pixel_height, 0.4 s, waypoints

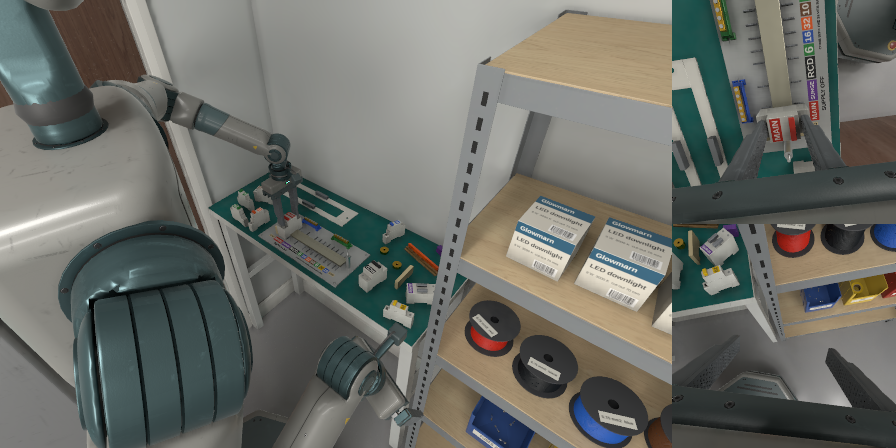R 82 750 367, 35 88 33, 51 12 -85, 128. L -198 813 980, 0 100 0, -66 0 -75, 51. Base. Camera 883, -3 66 75, 100 5 0

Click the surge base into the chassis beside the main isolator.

R393384133500500500500 L298211115500512500500 B500500500
